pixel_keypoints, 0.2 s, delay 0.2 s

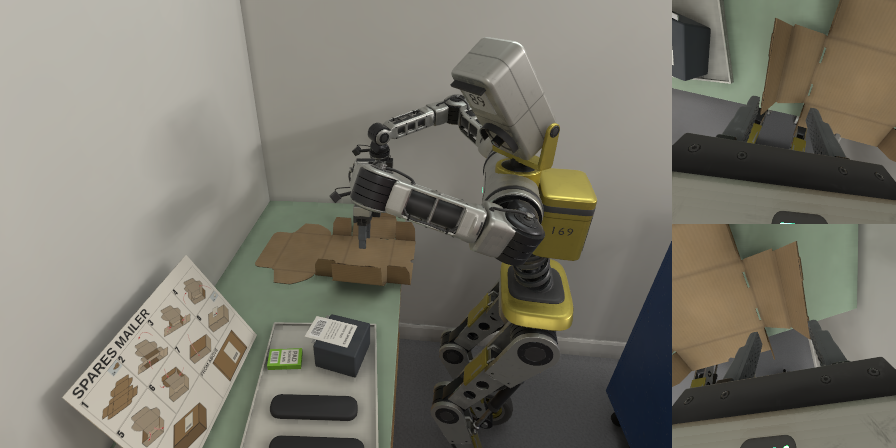R 158 -132 1495, 8 78 63, 21 -63 75, 60. L 83 44 1213, 2 92 40, 23 -39 89, 60. Base. Camera 1641, -5 -85 -52

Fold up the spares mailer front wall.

R540403493542460485540436500 L539462511540512508531527511 B500500500
